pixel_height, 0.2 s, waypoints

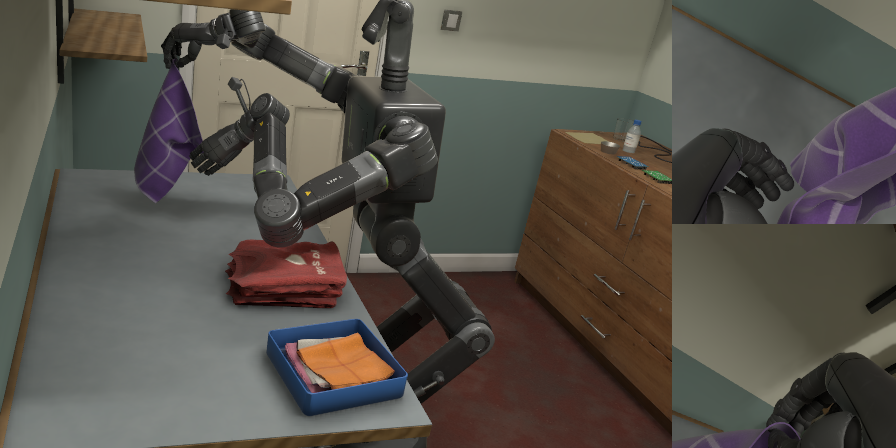R -344 386 1725, -38 89 26, -92 -40 2, 0, tips 16 45 121, 22 57 125, 4 55 124, -13 53 122, -27 54 109. L -250 585 1681, -40 58 70, 63 -38 67, 40, tips 15 -19 124, 21 -75 125, 4 -75 125, -13 -75 121, -28 -77 109. Base. Camera 784, 5 40 92, 99 -13 0

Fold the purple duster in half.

R173064397t501510496i498490497m500498499r500500500l500500500 L204152199500500500479t500488500i500511500m500512500r500512500l500511500 B500500500
